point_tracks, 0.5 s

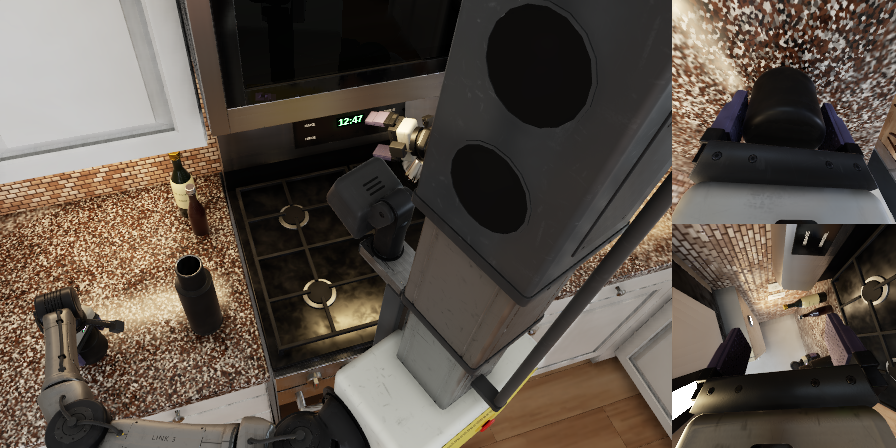R 99 -218 1325, -85 -22 47, 23 65 72, 92. L -586 278 1268, -4 60 80, -22 77 -60, 81. Camera 1271, 4 -60 -80
0: (421.1, 141.2, 1.268)
1: (371.3, 115.7, 1.285)
2: (379.5, 151.2, 1.366)
10: (66.7, 317.8, 1.173)
11: (73.8, 361.5, 1.238)
12: (95.0, 322.6, 1.298)

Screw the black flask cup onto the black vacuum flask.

0: (363.4, 168.3, 1.227)
1: (311.4, 144.1, 1.244)
2: (330.1, 169.6, 1.336)
10: (62.0, 291.5, 1.091)
11: (71.2, 337.6, 1.159)
12: (91.9, 301.2, 1.214)
